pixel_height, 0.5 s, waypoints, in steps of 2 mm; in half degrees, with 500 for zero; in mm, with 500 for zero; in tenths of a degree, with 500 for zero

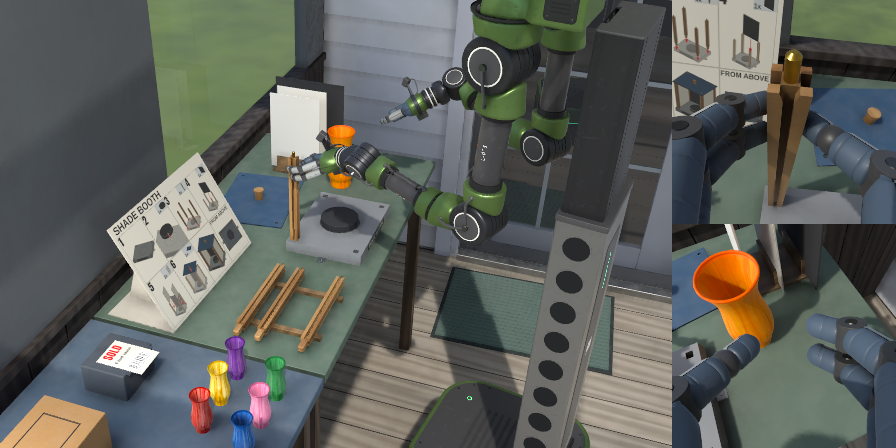R 176 1054 2222, -62 61 50, 63 0 78, 32, tips 0 -25 146, 12 23 146, -12 23 147. L -95 1046 1882, -88 41 26, 29 2 96, 15, tips 0 17 144, 12 -15 146, -12 -15 146. Base. Camera 2123, 1 54 84, 100 -1 0

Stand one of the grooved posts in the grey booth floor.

R387105551507507504501t500500499i500500500m500500500 L295169537500500500488t500500500i500500500m500500500 B500500500
